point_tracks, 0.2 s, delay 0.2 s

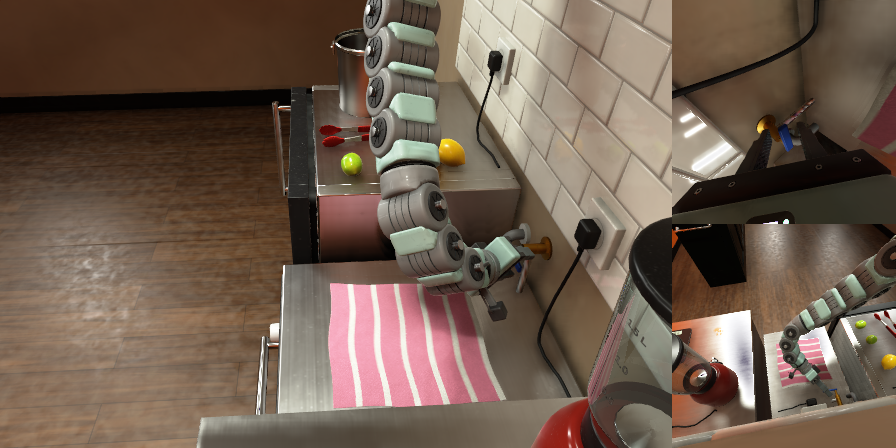R 351 75 997, 67 0 75, -55 67 49, 44. Base. Camera 1517, -1 -79 -61
0: (488.4, 265.7, 0.908)
1: (527.9, 250.9, 0.981)
2: (504.1, 271.9, 1.013)
base: (0.000, 0.000, 0.000)

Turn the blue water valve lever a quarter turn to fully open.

0: (489.7, 265.5, 0.911)
1: (521.3, 258.2, 0.995)
2: (512.4, 266.0, 1.006)
